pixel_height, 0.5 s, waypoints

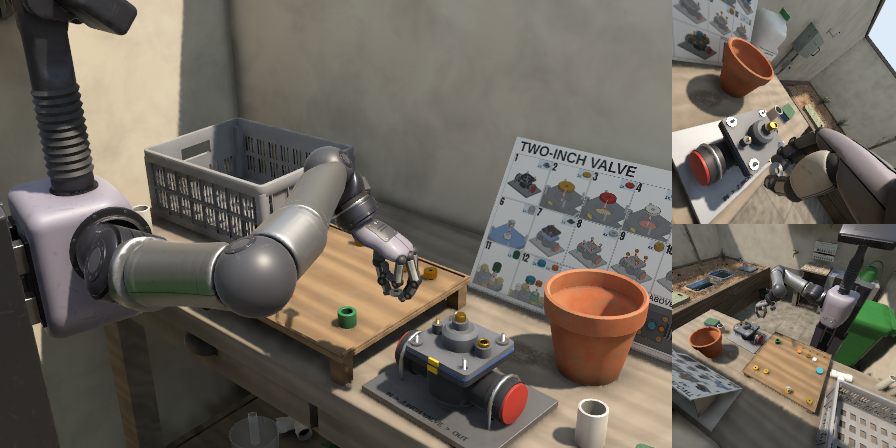R 65 580 1013, 2 100 -1, 84 -2 -54, 14, tips 12 26 105, 20 51 106, 6 53 105, -8 35 50. Base. Camera 768, -2 42 91, 100 4 0

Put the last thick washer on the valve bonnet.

R456319179499524499486t500506498i500496499m499497499r500500500 B500500500
